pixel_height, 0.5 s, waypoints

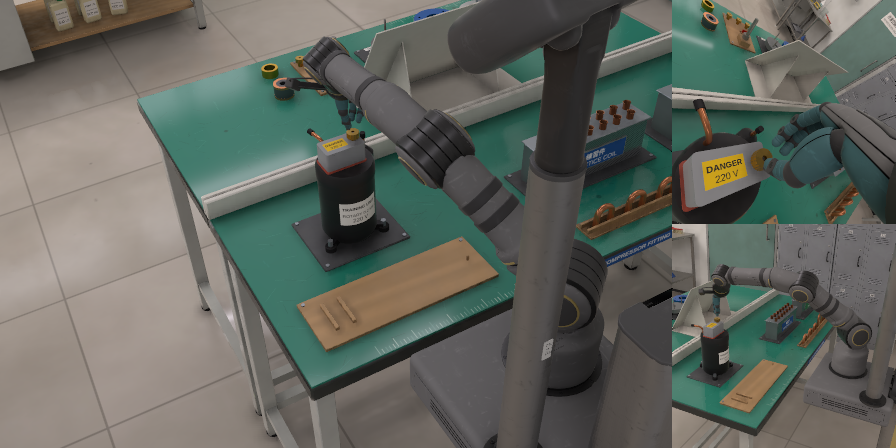R -26 830 1250, 0 100 0, 42 0 91, 15, tips 15 27 103, 20 55 105, 5 54 104. Base. Camera 1099, -5 66 75, 100 7 0

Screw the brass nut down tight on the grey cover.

R355106318528449509535t498481501i501516501m500516501 B500500499
